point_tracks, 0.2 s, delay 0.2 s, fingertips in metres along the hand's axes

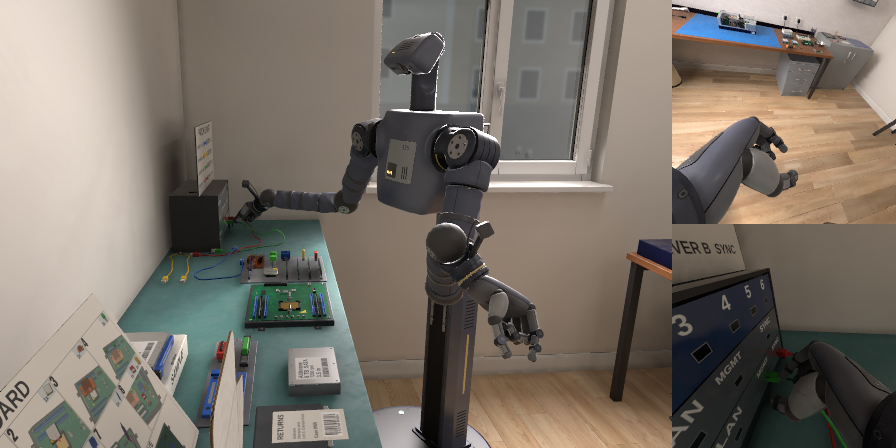R -415 -13 2120, -72 67 18, -6 -33 94, 14, tips 15 24 124, 16 62 123, 6 44 73, -10 40 65, -21 39 59. L 300 209 844, -3 85 -52, -97 -16 -21, 17, tips 15 -24 124, 15 -69 125, 6 -43 74, -9 -40 65, -22 -39 59. Base. Camera 577, 1 -97 -25
0: (254.3, 200.1, 2.098)
1: (233.6, 221.2, 2.104)
2: (234.6, 218.6, 2.136)
3 thumb: (0.015, 0.024, 0.124)
4 index: (0.016, 0.062, 0.123)
5 middle: (0.006, 0.044, 0.073)
6 ring: (-0.010, 0.040, 0.065)
7 little: (-0.021, 0.039, 0.059)
10: (507.3, 283.7, 0.907)
11: (508.0, 349.5, 0.841)
12: (528.1, 351.8, 0.848)
13 thumb: (0.015, -0.024, 0.124)
14 index: (0.015, -0.069, 0.125)
15 middle: (0.006, -0.043, 0.074)
16 ring: (-0.009, -0.040, 0.065)
17 little: (-0.022, -0.039, 0.059)
base: (0.000, 0.000, 0.000)

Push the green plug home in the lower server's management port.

0: (256.5, 198.7, 2.097)
1: (235.8, 220.2, 2.099)
2: (237.1, 216.8, 2.140)
3 thumb: (0.015, 0.025, 0.124)
4 index: (0.013, 0.084, 0.126)
5 middle: (0.006, 0.043, 0.074)
6 ring: (-0.010, 0.040, 0.066)
10: (506.9, 283.2, 0.908)
11: (507.6, 348.8, 0.841)
12: (527.7, 351.2, 0.849)
14 index: (0.015, -0.070, 0.126)
17 little: (-0.021, -0.039, 0.059)
base: (0.000, 0.000, -0.003)
